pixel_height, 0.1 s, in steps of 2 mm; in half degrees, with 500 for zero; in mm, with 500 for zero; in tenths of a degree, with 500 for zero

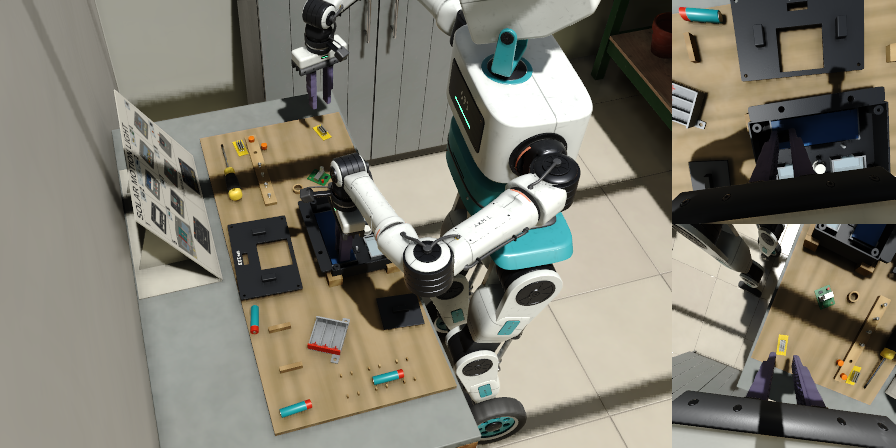R -35 1327 1531, 0 100 0, -86 0 -51, 29. L 21 1403 1107, -4 100 -1, -27 0 96, 19. Base. Camera 2312, 0 76 65, 100 0 0

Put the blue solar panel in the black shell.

R319099492 L341250453500500496482 B500500500
